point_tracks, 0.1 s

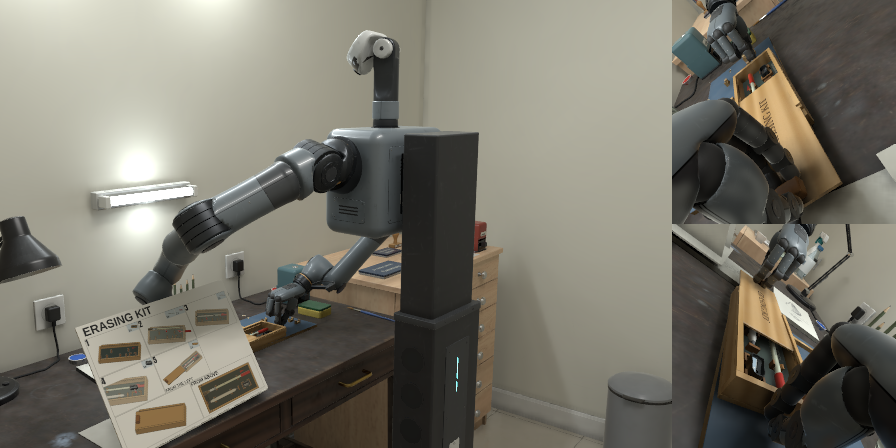R -178 300 1979, -29 96 -3, -76 -25 -61, 0, tips 14 38 122, 24 48 124, 6 44 69, -13 41 61. L -364 329 1712, 4 97 22, -55 21 -81, 9, tips 16 -35 123, 25 -60 125, 6 -61 124, -14 -43 56. Base. Camera 696, 0 -98 -19
0: (287.4, 284.9, 1.983)
1: (278.3, 323.9, 1.985)
2: (272.9, 322.8, 1.973)
3: (0.014, 0.038, 0.122)
4: (0.024, 0.048, 0.124)
5: (0.006, 0.044, 0.069)
6: (-0.013, 0.041, 0.061)
10: (190.1, 306.3, 1.685)
11: (190.2, 352.3, 1.700)
12: (198.5, 348.1, 1.724)
13: (0.016, -0.035, 0.123)
14: (0.025, -0.060, 0.125)
15: (0.006, -0.061, 0.124)
16: (-0.014, -0.043, 0.056)
base: (0.000, 0.000, 0.000)

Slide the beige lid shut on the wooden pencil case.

3: (0.015, 0.041, 0.122)
4: (0.024, 0.050, 0.124)
10: (199.1, 303.3, 1.710)
11: (200.5, 347.9, 1.729)
12: (205.9, 345.2, 1.745)
13: (0.022, -0.070, 0.105)
14: (0.023, -0.040, 0.116)
15: (0.006, -0.042, 0.114)
16: (-0.013, -0.043, 0.056)
